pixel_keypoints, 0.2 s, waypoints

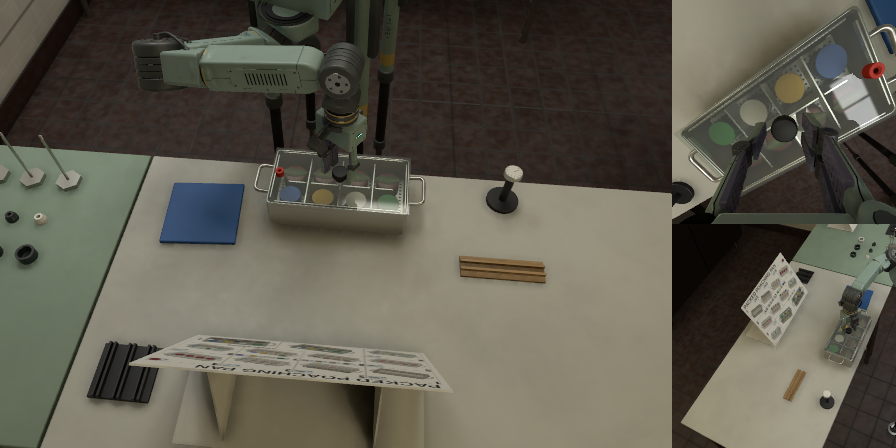R 9 -115 1078, 0 58 82, -77 -53 37, 45. Base. Camera 933, 0 -57 -82

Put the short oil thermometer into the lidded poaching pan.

R521328466532407469506384469 B500500500
